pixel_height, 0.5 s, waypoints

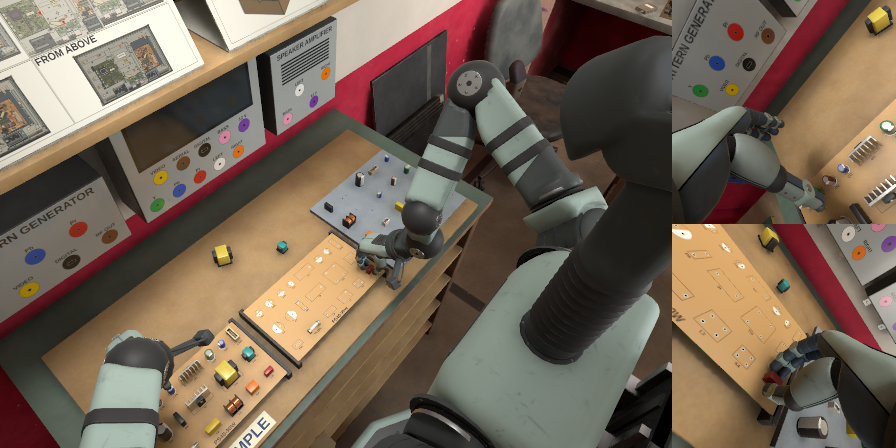R 98 857 571, -2 100 1, -76 -2 65, 14, tips 12 25 104, 20 51 106, 6 51 105, -9 36 47. L -288 747 300, 0 100 0, 75 0 -66, 81, tips 13 10 103, 18 -89 104, 3 -89 105, -11 -90 102. Base. Camera 904, 2 78 63, 100 -3 0

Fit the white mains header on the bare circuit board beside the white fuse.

R370262063500500500514t500494500i500509500m500509500r500498507 L147363157500500500500 B500500500
